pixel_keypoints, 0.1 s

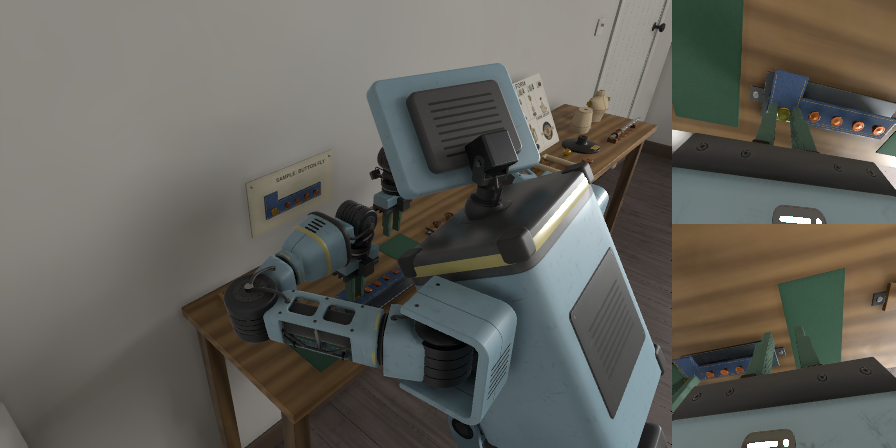R 153 13 1335, 1 85 53, 71 -39 59, 30. L 46 166 1167, 1 85 53, 71 -38 59, 19. Base. Camera 1623, -1 -84 -53

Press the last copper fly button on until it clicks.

R556448500548511500560500500 L519540500521598495515603505 B500500500
